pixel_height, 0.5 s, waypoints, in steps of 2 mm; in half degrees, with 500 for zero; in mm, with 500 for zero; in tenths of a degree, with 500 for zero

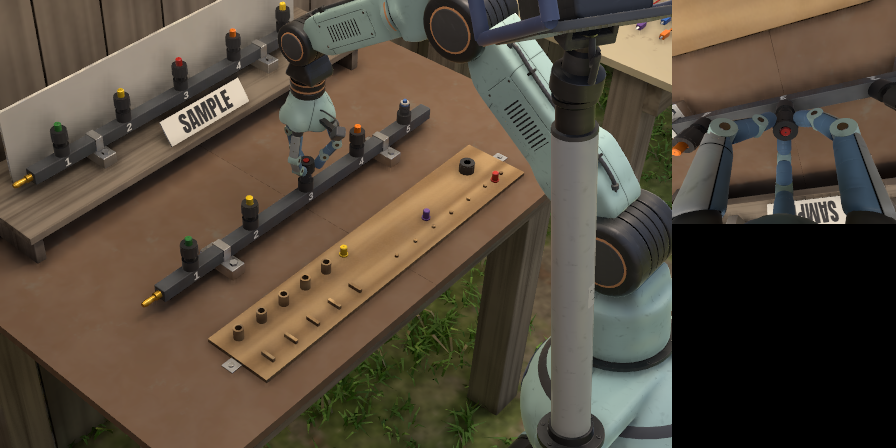R -31 1204 1563, 0 100 0, -99 0 -10, 23, tips 0 -18 145, 18 10 145, -17 10 146. Base. Camera 2109, 1 65 76, 100 -2 0

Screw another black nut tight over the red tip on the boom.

R306164449500510500485t500518491i474487484m526488483 B500500500
